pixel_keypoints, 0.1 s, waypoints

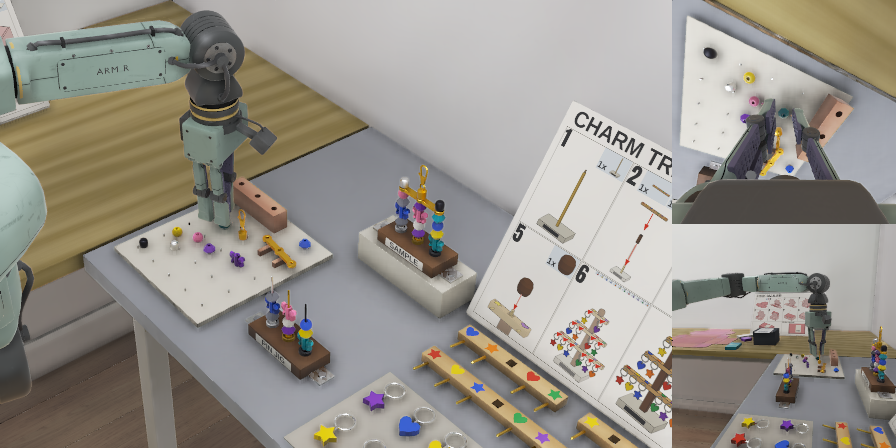R -160 -27 1492, -2 79 61, 43 -54 72, 22. Base. Camera 935, 2 -79 -61

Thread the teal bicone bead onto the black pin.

R380363501376485501392461501 B500500500
